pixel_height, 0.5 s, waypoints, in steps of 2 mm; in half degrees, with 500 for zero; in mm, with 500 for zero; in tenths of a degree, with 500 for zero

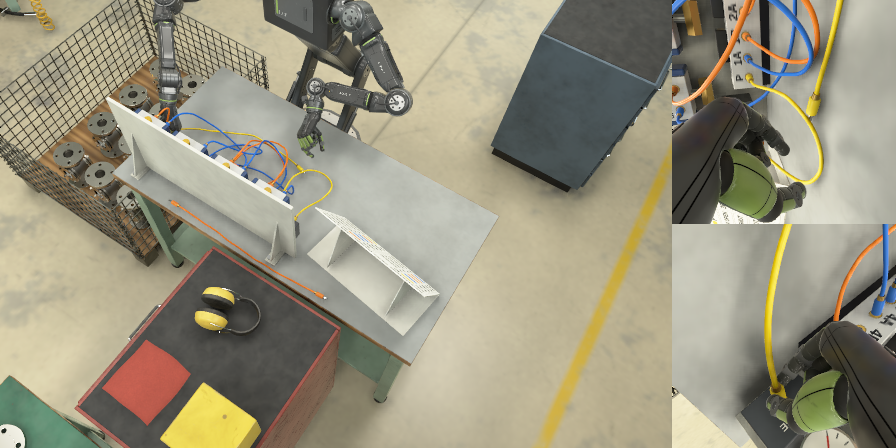R -590 1691 1266, -69 58 -44, 72 50 -47, 1, tips 15 36 124, 15 61 126, 7 44 64, -10 41 57, -22 41 52. L -16 1685 1214, 46 67 -58, 78 0 62, 17, tips 15 -24 124, 15 -70 125, 6 -44 74, -10 -40 66, -21 -39 59. Base. Camera 2550, 3 88 48, 100 -3 0

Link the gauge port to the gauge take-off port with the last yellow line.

R157137430500500500499t504530486i506470486m500501500r500502499l500500499 L316150433500500500501t500500500i500500500m500500500r500500500l500500500 B500500500
